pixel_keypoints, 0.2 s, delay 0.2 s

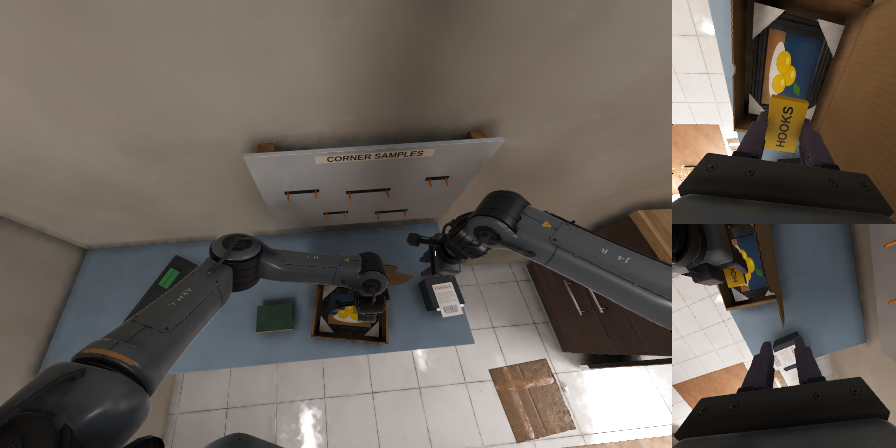R 249 118 662, -9 44 89, 8 -89 45, 31. L 94 268 773, 6 42 90, 8 -90 42, 44. Base. Head 15 63. Camera 975, 0 -45 -89

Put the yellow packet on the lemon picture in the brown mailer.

R604548561 L528619551527612540527638547 B500500500 E501500
